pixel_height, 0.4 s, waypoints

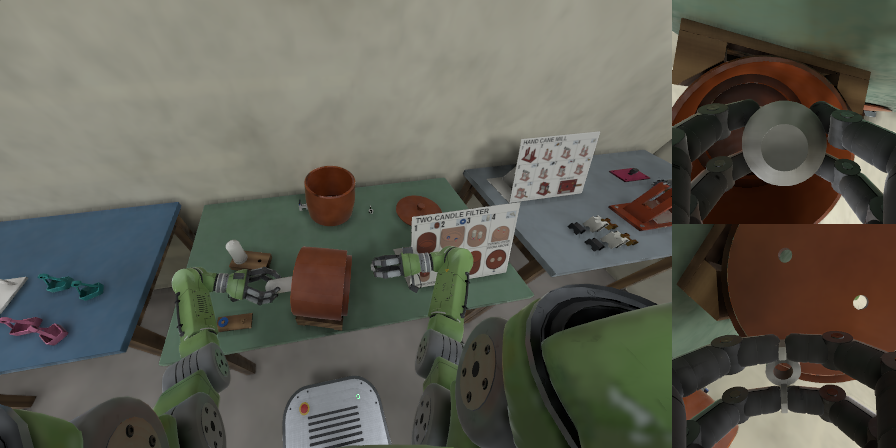R 120 660 367, -96 28 6, -26 -73 -63, 0, tips 18 -8 130, 18 7 130, -18 7 130, -18 -8 130. L -205 719 326, 93 35 9, -16 17 97, 29, tips 18 23 145, 18 -23 145, -18 -23 146, -18 23 145. Base. Head -10 50. Camera 803, 0 77 64, 100 0 0

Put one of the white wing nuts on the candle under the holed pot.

R372269137500501511500t500517487i500472474m500471475r500529474 L274288077499502500485t498469486i504543478m504548467r504454470 B500500500
